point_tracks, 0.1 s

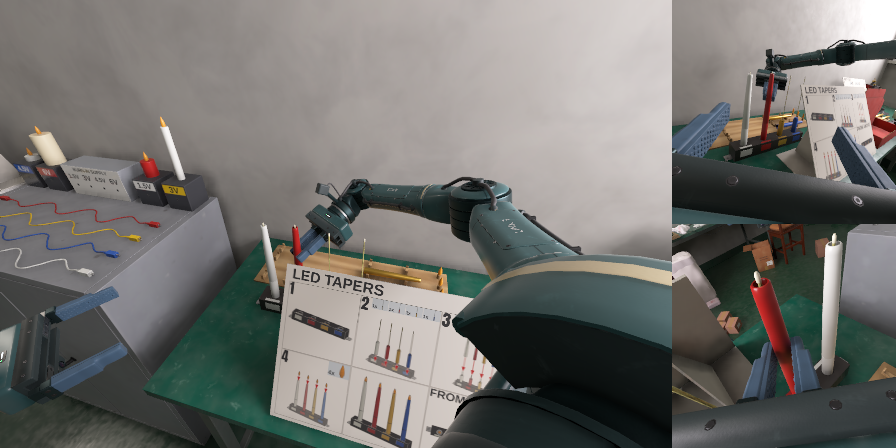R -85 67 636, -70 67 -23, -63 -44 64, 17. L -336 145 414, 80 -39 45, 59 49 -63, 110. Base. Head -39 34. Camera 614, 0 -83 -56
0: (335.0, 217.4, 0.663)
1: (302.5, 256.6, 0.624)
2: (293.8, 248.4, 0.648)
10: (1.7, 371.2, 0.360)
11: (113.4, 355.0, 0.373)
12: (106.4, 291.9, 0.455)
base: (0.000, 0.000, 0.000)
head: (-0.684, 0.600)

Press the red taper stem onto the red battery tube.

0: (334.9, 216.3, 0.661)
1: (300.3, 253.6, 0.628)
2: (295.5, 249.1, 0.641)
10: (1.6, 371.4, 0.360)
11: (113.3, 355.2, 0.372)
12: (106.3, 292.0, 0.455)
